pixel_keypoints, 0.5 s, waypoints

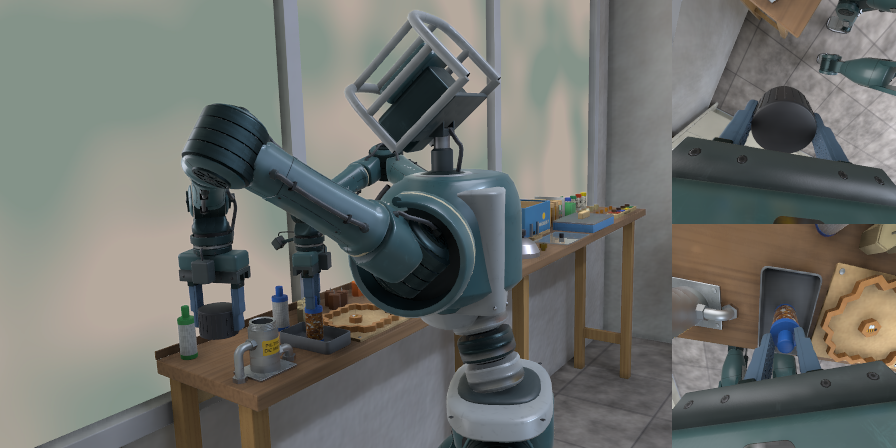R -52 176 1436, 5 99 15, 28 -16 95, 27. L -199 165 1078, 5 98 17, 94 1 -35, 65. Base. Camera 1379, -5 -99 -16

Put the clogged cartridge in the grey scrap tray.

R473531498472612496479603501 L376540500402644501364640499 B500500500
